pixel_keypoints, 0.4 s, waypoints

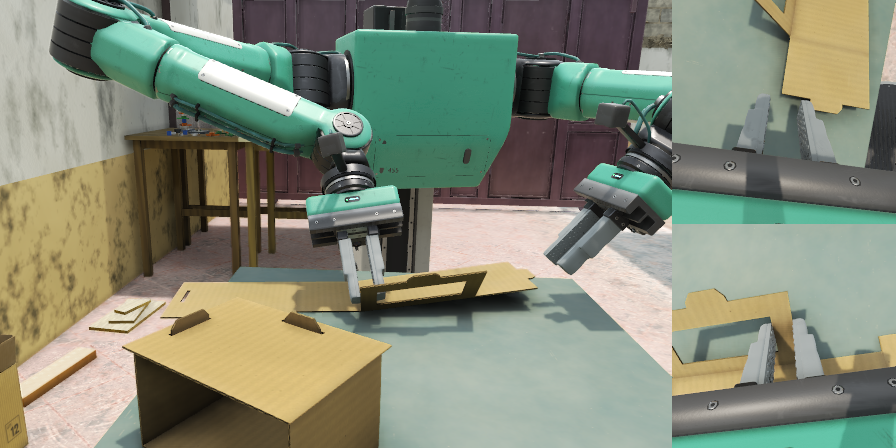R 35 74 601, 13 86 -49, -99 14 -2, 17. L 268 39 625, -66 74 14, -6 -24 97, 26. Camera 254, 1 -97 -24

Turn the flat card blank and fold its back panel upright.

R514463500544593500516599500 L799455508
